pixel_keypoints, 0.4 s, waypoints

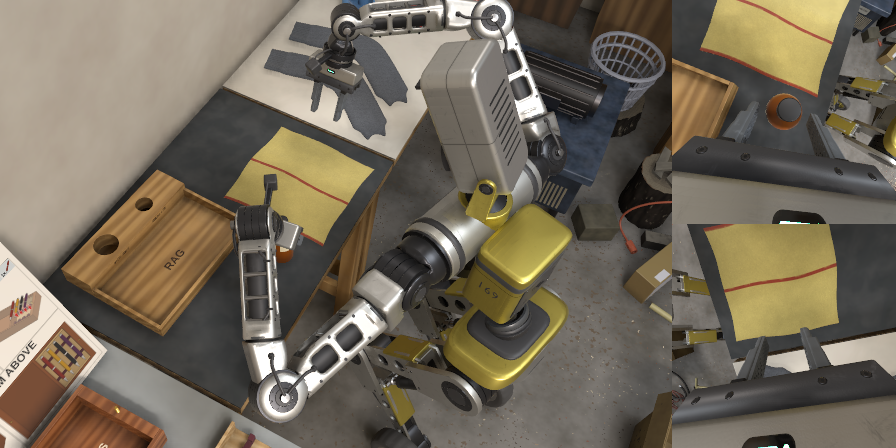R -22 -252 1526, -20 75 63, -89 -41 21, 45. L -111 20 1379, 12 10 99, 94 31 -15, 68. Base. Camera 2052, 6 -58 -82

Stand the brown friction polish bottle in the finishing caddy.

L434507520462522519431507517 B500500500
